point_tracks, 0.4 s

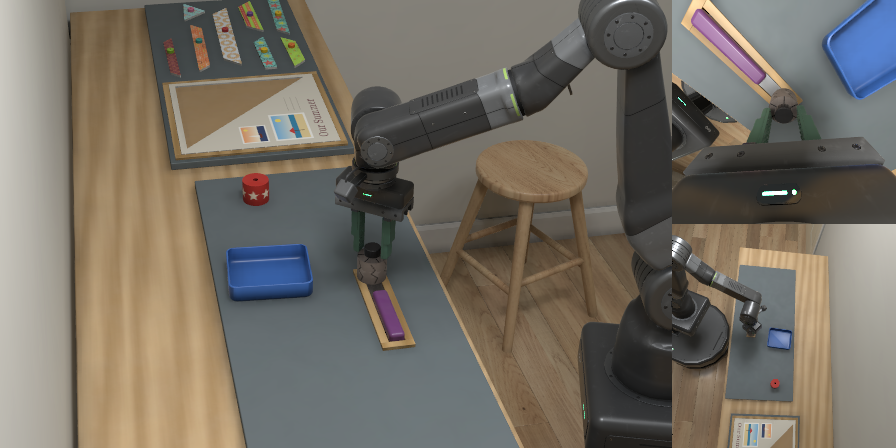R 57 34 1743, -1 84 54, -89 -25 37, 36. Camera 1047, 1 -84 -54
0: (373.9, 178.7, 1.678)
1: (388.0, 249.7, 1.733)
2: (355.4, 240.4, 1.754)

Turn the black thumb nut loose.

0: (373.5, 178.8, 1.678)
1: (384.9, 252.3, 1.727)
2: (358.1, 238.3, 1.759)
